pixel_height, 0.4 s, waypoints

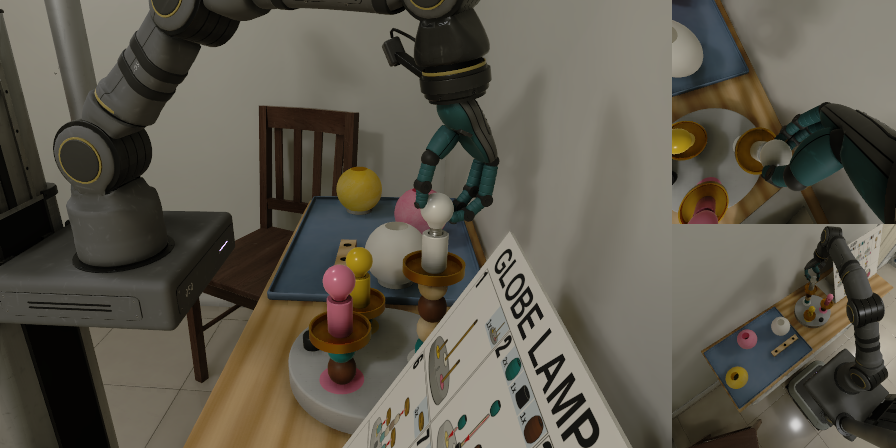R 105 182 496, -43 90 -9, 88 44 19, 26, tips 12 20 104, 18 58 105, 4 58 105. Base. Camera 410, -1 38 93, 100 3 0

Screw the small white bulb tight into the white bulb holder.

R438204228500615500485t501512497i499492498m500497499 B500500500
